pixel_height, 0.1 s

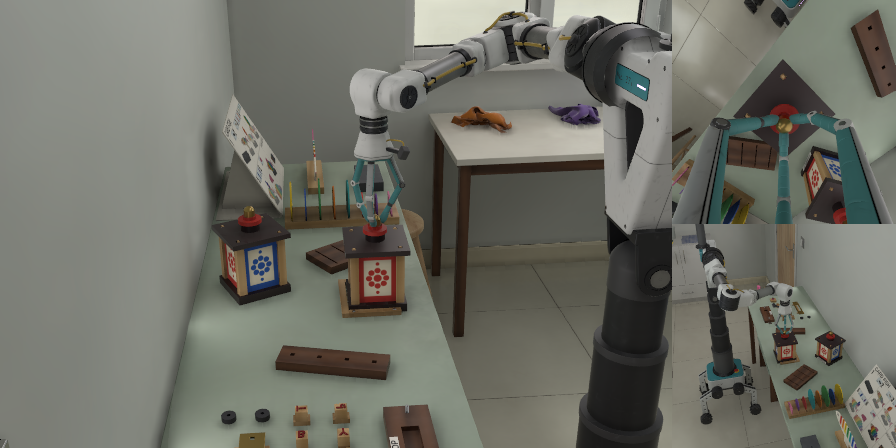R 67 673 1560, 1 100 0, -96 0 -28, 18, tips 0 -15 198, 14 8 198, -14 8 198. Base. Camera 872, -1 40 92, 100 3 0

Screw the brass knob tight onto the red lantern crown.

R374218200500577500485t500520493i474488488m527484487 B500500500
